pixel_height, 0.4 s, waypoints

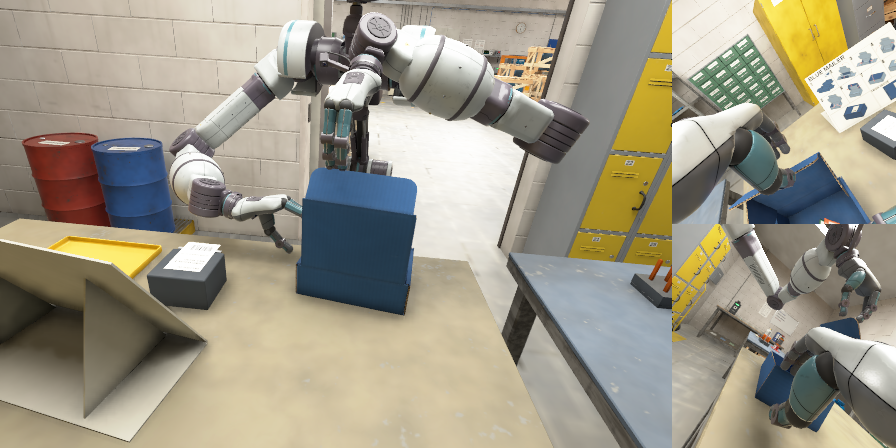R -68 432 790, 66 73 -17, 71 -69 -17, 65, tips 21 15 153, 30 101 154, 6 101 154. L 15 186 667, -4 99 -14, 24 15 96, 28, tips 21 -33 154, 30 -81 154, 6 -82 155. Base. Camera 498, 3 44 90, 100 -6 0

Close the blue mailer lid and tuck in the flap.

R298239062501500501485t500500500i500500500m500490498 L331163314510500497521t500511500i500489500m500489500 B500500500
